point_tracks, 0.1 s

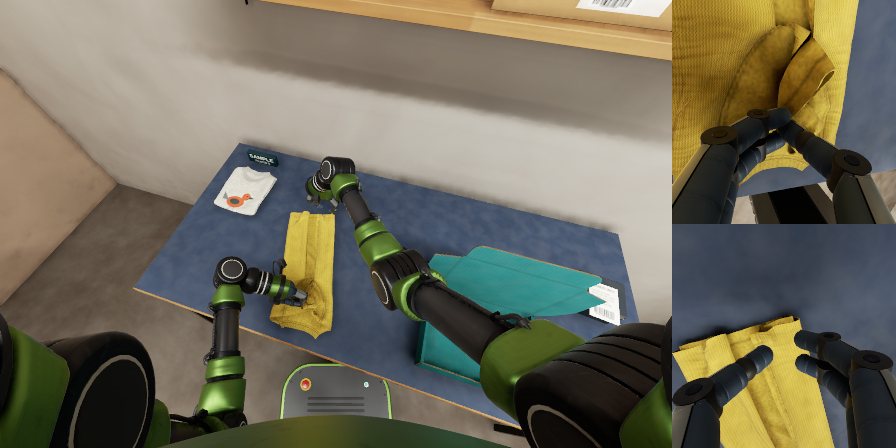R -36 -61 972, 13 42 90, 97 14 -20, 18, tips 0 -18 145, 12 17 147, -12 17 146. L -108 228 839, 42 49 77, 90 -12 -42, 0, tips 0 4 146, 12 -3 147, -12 -5 147. Base. Head 0 58. Camera 880, 0 -53 -85
0: (318.5, 187.0, 0.864)
1: (319.5, 204.7, 0.975)
2: (330.0, 206.1, 0.968)
3: (0.000, -0.018, 0.145)
4: (0.012, 0.017, 0.147)
5: (-0.012, 0.017, 0.146)
10: (275.9, 286.3, 0.747)
11: (301.8, 298.9, 0.835)
12: (296.2, 298.9, 0.843)
13: (0.000, 0.004, 0.146)
14: (0.012, -0.003, 0.147)
15: (-0.012, -0.005, 0.147)
base: (0.000, 0.000, 0.000)
head: (0.002, 1.012)

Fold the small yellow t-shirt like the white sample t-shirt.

0: (318.5, 187.0, 0.863)
1: (319.6, 204.7, 0.975)
2: (330.0, 206.1, 0.968)
5: (-0.012, 0.016, 0.147)
10: (271.6, 288.0, 0.756)
11: (299.2, 300.2, 0.841)
12: (293.9, 300.3, 0.850)
13: (0.000, -0.013, 0.137)
14: (0.012, 0.011, 0.140)
15: (-0.012, 0.011, 0.140)
